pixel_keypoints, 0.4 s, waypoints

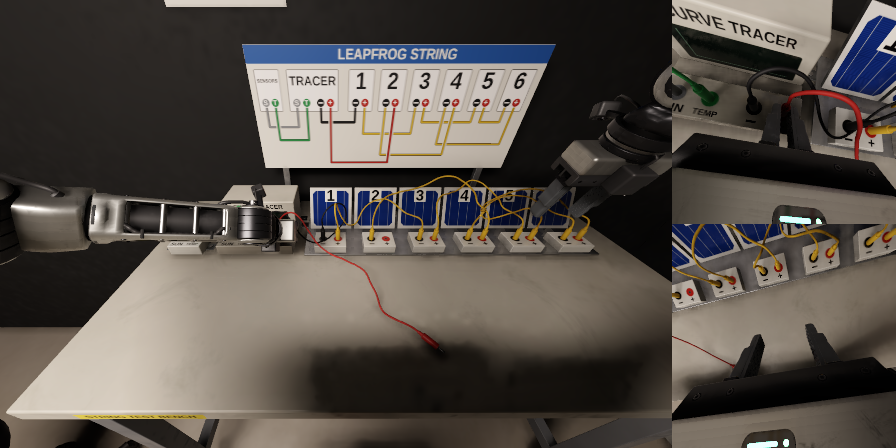R 389 -26 407, 0 62 79, 100 0 0, 59. L -143 29 610, 0 13 99, 100 0 0, 11. Base. Head 0 37. Camera 440, 0 -80 -60

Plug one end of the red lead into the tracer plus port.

R787388501697476503741476502 L432507496449514497441514497 B500500500
